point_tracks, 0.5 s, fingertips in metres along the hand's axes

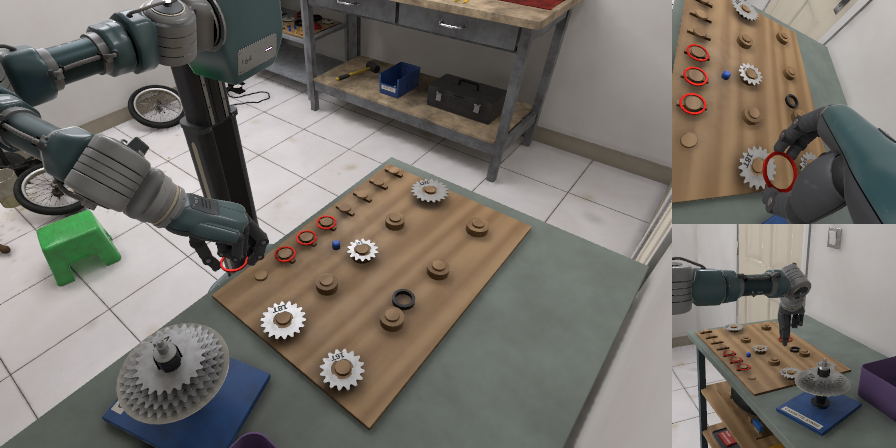R -159 53 670, 6 75 65, 95 -24 19, 37, tips 15 22 124, 24 73 125, 6 74 125, -10 43 56, -22 42 51. Base. Camera 653, -4 -74 -67
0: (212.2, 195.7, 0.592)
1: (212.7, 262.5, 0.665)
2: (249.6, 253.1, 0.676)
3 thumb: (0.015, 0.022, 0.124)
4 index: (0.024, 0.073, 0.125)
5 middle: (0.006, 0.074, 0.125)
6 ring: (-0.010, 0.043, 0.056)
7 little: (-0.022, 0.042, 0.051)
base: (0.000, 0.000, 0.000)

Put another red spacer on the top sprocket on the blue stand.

0: (138.5, 239.7, 0.504)
1: (153.6, 309.9, 0.578)
2: (185.8, 301.8, 0.585)
3 thumb: (0.016, 0.032, 0.122)
4 index: (0.024, 0.067, 0.124)
5 middle: (0.006, 0.069, 0.124)
7 little: (-0.021, 0.041, 0.052)
